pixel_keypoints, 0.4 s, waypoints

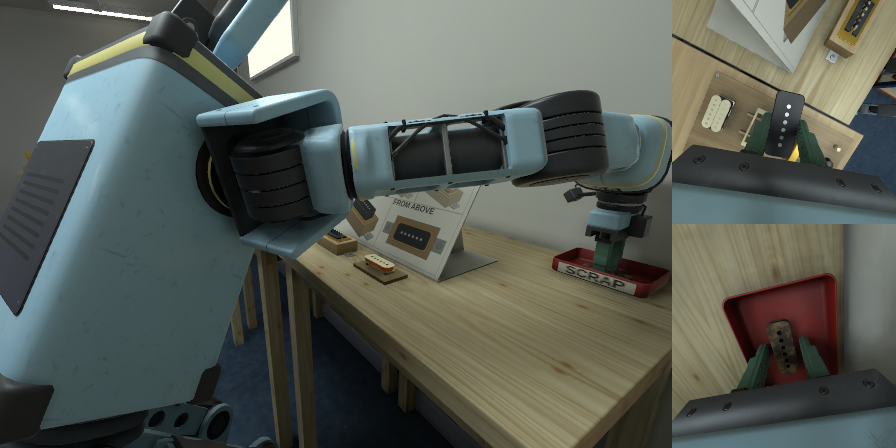R 521 88 605, 4 96 27, 86 -17 48, 42. L -76 -113 987, 21 97 10, -71 22 -67, 35. Base. Camera 285, -3 -96 -28

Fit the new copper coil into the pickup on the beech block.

R782452486762550486776539486 L467389501472446513478444489 B500500500
